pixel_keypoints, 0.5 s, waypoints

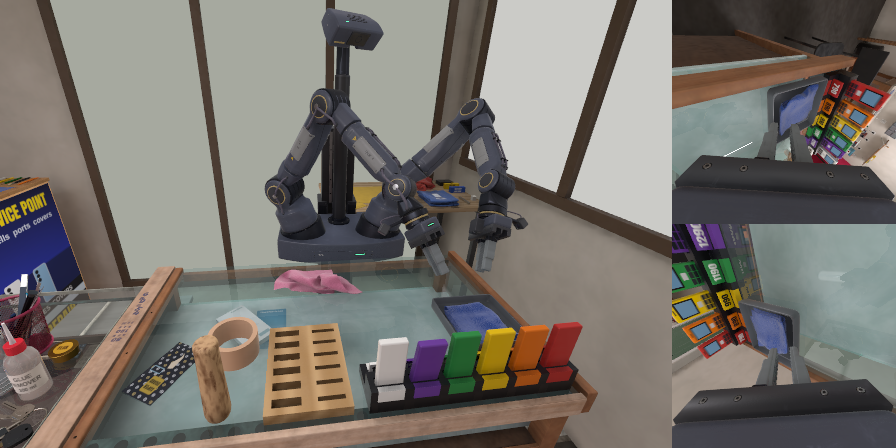R 254 111 752, 40 90 -17, -13 24 96, 17. L 364 104 765, -28 92 -26, 11 -24 -96, 17. Base. Camera 1405, 2 -92 -40

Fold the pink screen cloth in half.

R563491468584561497573559508 L627482494625550511615550525 B500500500
